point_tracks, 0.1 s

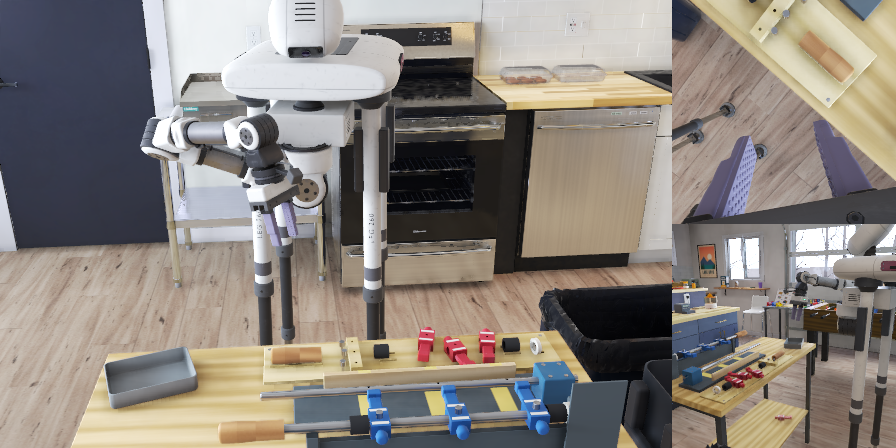R -108 24 1494, 22 93 29, -53 36 -77, 47. Base. Camera 1670, -2 -92 -39
0: (269.7, 179.9, 1.460)
1: (292.9, 228.4, 1.520)
2: (274.0, 240.2, 1.468)
base: (0.000, 0.000, 0.000)

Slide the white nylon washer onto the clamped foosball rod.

0: (292.4, 187.6, 1.458)
1: (315.5, 235.0, 1.519)
2: (299.6, 247.8, 1.465)
